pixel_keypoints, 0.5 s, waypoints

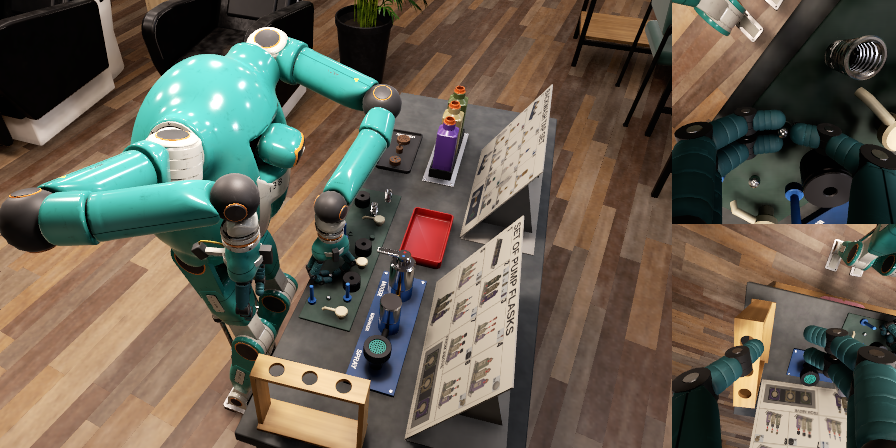R -149 133 988, -1 73 68, 5 -68 73, 36, tips 0 -27 145, 12 26 147, -12 26 147. L -13 134 1405, -1 73 68, 94 -23 25, 4, tips 0 13 129, 12 -7 130, -12 -8 131. Base. Camera 1866, 0 -73 -69

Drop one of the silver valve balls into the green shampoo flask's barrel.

R407540500412629502417595498t500500500i500500500m500500500 L494526498496576497490579498t500498499i500501499m500501499 B500500500
